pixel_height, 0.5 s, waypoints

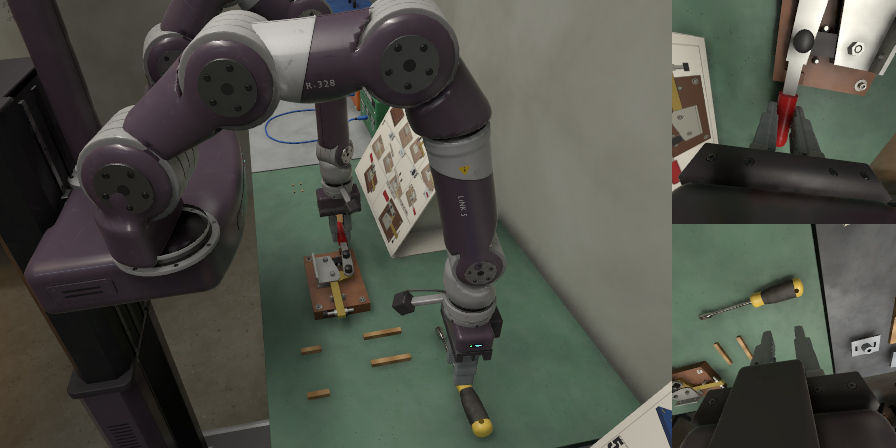R 154 624 468, 1 100 0, 5 0 -100, 29. L -28 713 926, 1 100 -1, -99 1 -16, 20. Base. Camera 758, -3 59 80, 100 6 0

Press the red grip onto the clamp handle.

R459365134500500500500 L339234044497499501491
